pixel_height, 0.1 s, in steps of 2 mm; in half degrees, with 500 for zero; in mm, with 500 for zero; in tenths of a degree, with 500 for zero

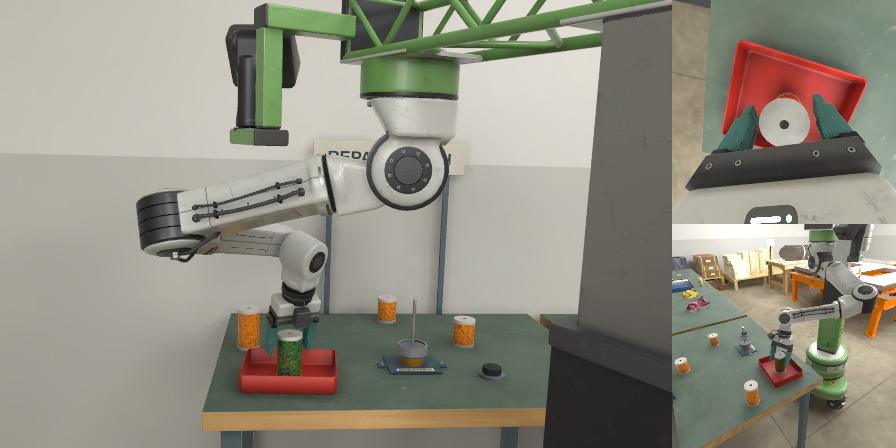R -90 448 1247, -15 94 29, 88 0 47, 78. Base. Camera 1376, 0 15 99, 100 -3 0

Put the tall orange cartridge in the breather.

R287340468 B500500500
